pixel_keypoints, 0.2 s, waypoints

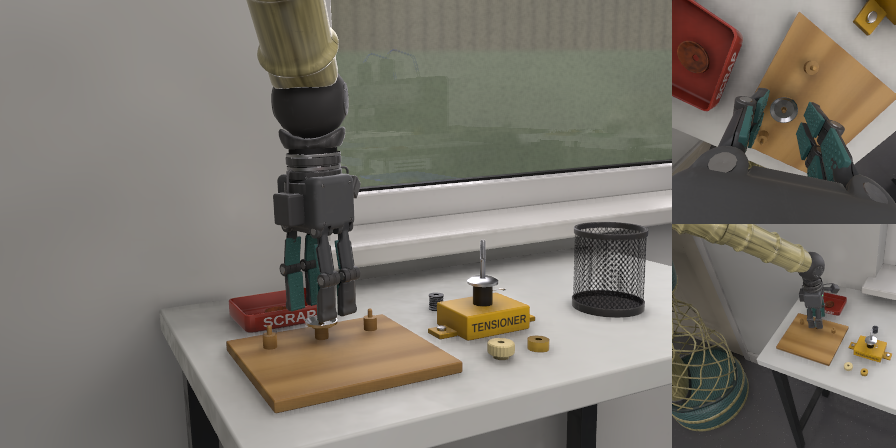R -19 87 798, 4 98 18, 63 11 -77, 49. Base. Camera 1222, -4 -98 -18

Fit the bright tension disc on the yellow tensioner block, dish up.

R479464500 B500500500
